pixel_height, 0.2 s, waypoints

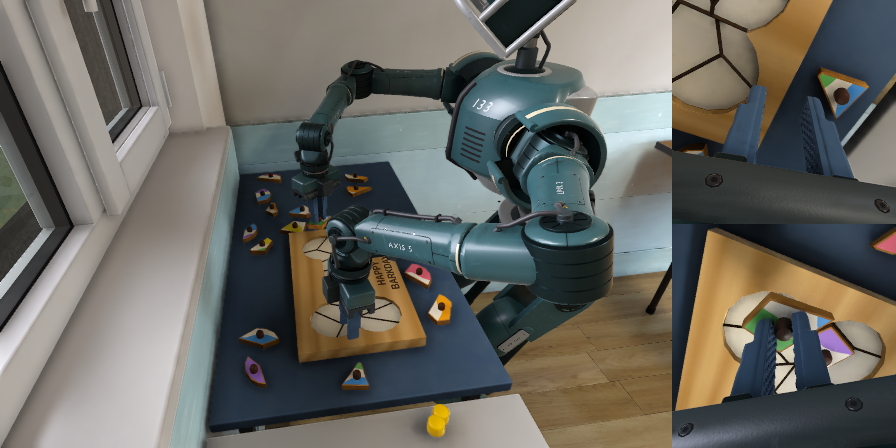R -63 563 899, 0 100 1, 74 -1 67, 14. L 4 576 546, -3 100 -1, 32 0 -95, 28. Base. Camera 656, -2 55 84, 100 4 0

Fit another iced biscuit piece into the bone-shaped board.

R325229093499470500497 L353346064500501498500 B500500500
